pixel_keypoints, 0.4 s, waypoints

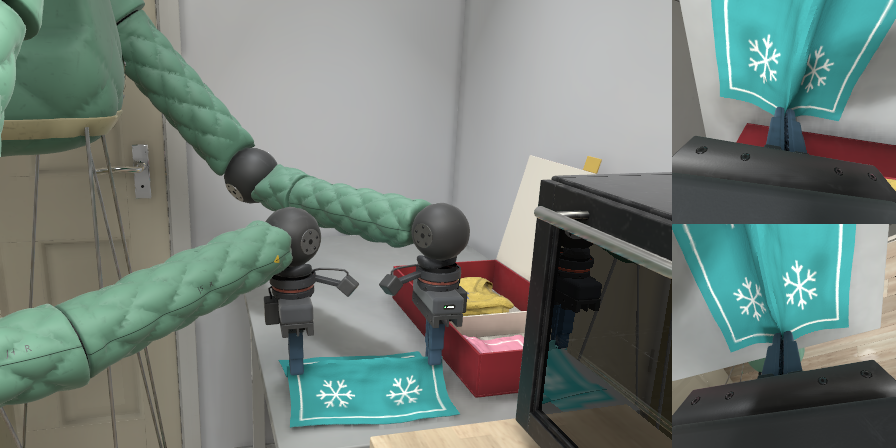R -62 220 937, 2 97 25, 16 25 -96, 2. L 158 213 973, -1 97 25, -16 -24 96, 2. Base. Camera 506, 1 -97 -26

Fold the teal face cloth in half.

R453565487458670487459681482 L601555492595658491600667486 B500500500
